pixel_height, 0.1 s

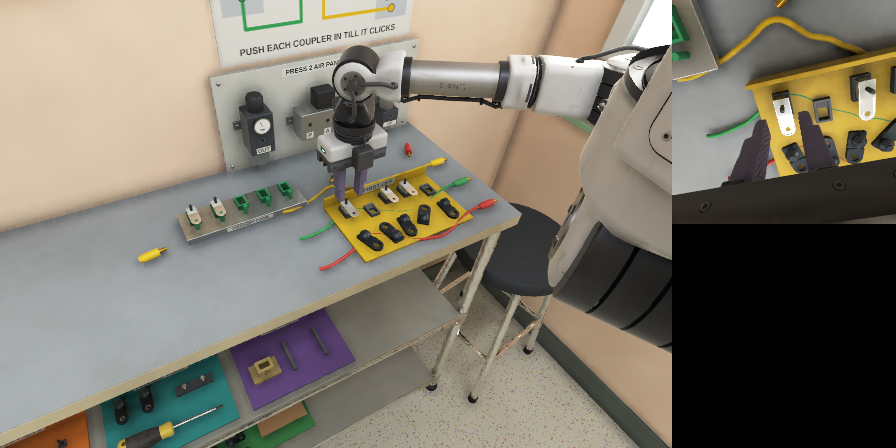R 40 496 602, 0 100 0, 87 0 49, 30. Base. Camera 561, 2 69 72, 100 -3 0

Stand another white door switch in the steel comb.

R348192061500500500500 B500500500
